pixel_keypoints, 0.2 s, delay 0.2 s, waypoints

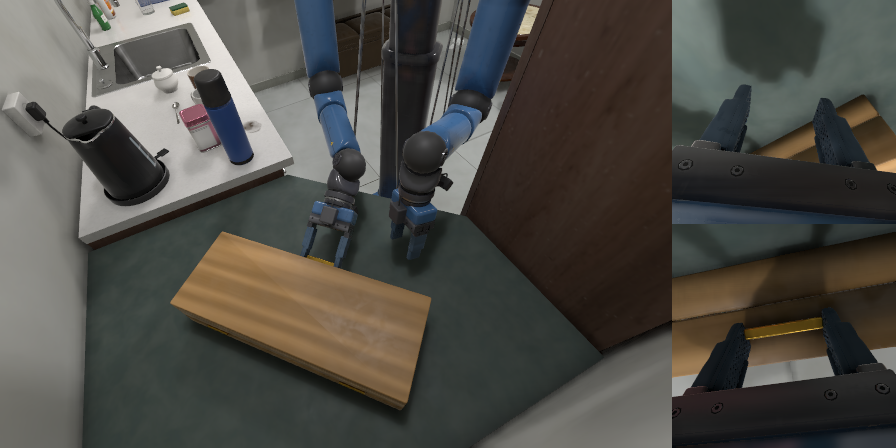R -33 79 690, -29 96 -6, 92 26 -29, 70. L 156 43 697, -2 77 63, 38 59 -71, 61. Base. Camera 673, -9 -59 -80

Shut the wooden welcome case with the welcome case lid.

R500474497464539503507561496 L577463499577546499558512499 B500501500
